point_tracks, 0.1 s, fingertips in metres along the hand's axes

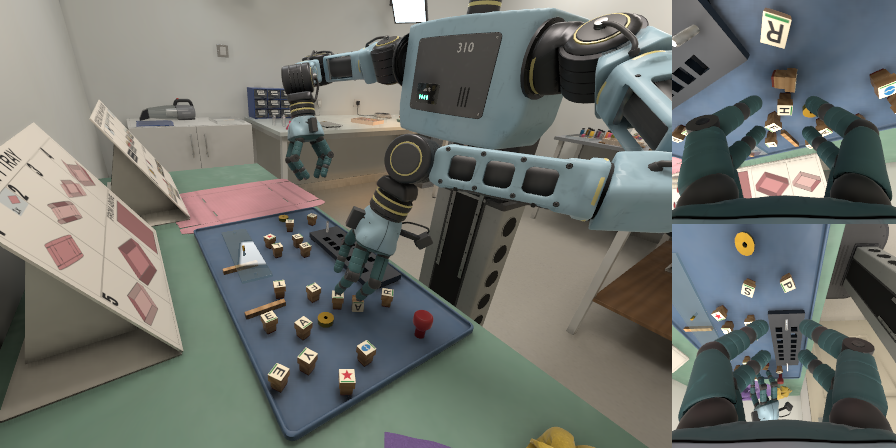R -61 -126 753, 13 98 16, 85 -19 48, 30, tips 19 -23 131, 19 23 131, -19 23 131, -19 -23 131. L 24 93 513, -39 83 40, 3 44 -90, 42, tips 18 29 131, 19 -29 131, -19 -28 131, -19 29 131. Base. Camera 374, 6 -90 -44
0: (303.4, 122.4, 0.734)
1: (301.3, 173.3, 0.741)
2: (319.1, 171.2, 0.765)
3 thumb: (0.019, -0.023, 0.131)
4 index: (0.019, 0.023, 0.131)
5 middle: (-0.019, 0.023, 0.131)
6 ring: (-0.019, -0.023, 0.131)
10: (381.2, 218.9, 0.466)
11: (350.4, 289.8, 0.486)
12: (347.7, 267.6, 0.541)
13 thumb: (0.018, 0.029, 0.131)
14 index: (0.019, -0.029, 0.131)
15 middle: (-0.019, -0.028, 0.131)
16 ring: (-0.019, 0.029, 0.131)
base: (0.000, 0.000, 0.000)

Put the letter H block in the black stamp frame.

0: (303.4, 122.3, 0.734)
1: (301.3, 173.3, 0.741)
2: (319.2, 171.2, 0.765)
4 index: (0.019, 0.024, 0.131)
10: (381.1, 222.3, 0.468)
11: (350.4, 292.8, 0.488)
12: (347.7, 270.2, 0.543)
13 thumb: (0.018, 0.030, 0.131)
15 middle: (-0.019, -0.028, 0.130)
